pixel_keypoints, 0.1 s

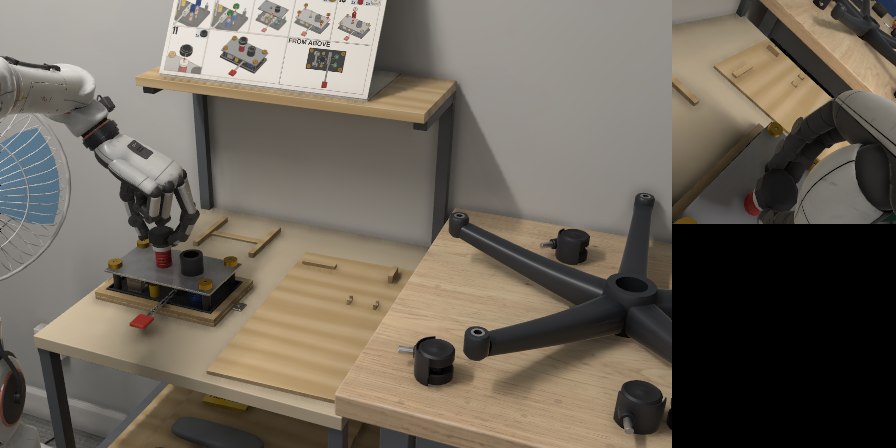R -319 13 1474, -1 89 45, 98 9 -15, 39, tips 21 36 176, 34 97 178, 9 96 177, -15 61 79, -31 59 72. Base. Camera 785, 1 -90 -44

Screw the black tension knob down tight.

R319419502309505504340514497t500499500i500502500m500502500r500500499l501500500 B500500500
